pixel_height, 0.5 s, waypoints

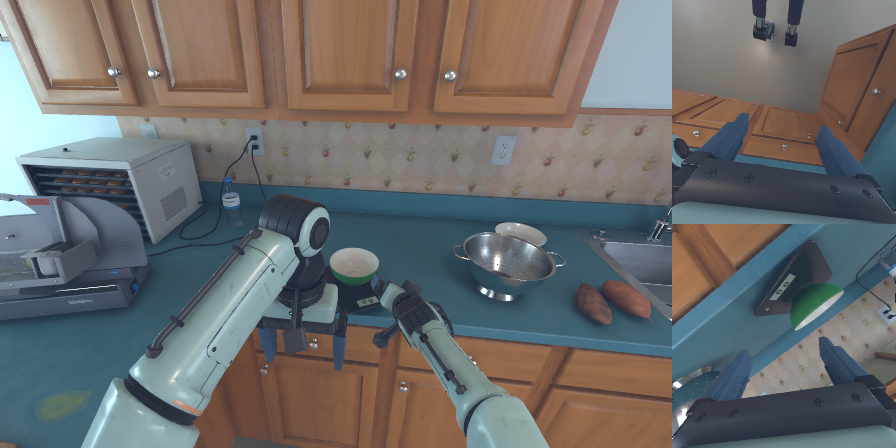R 143 508 579, -3 43 90, -87 -45 18, 94. L -48 399 312, 0 100 0, -99 0 14, 94. Camera 633, 0 49 87, 100 0 0

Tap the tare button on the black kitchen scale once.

done
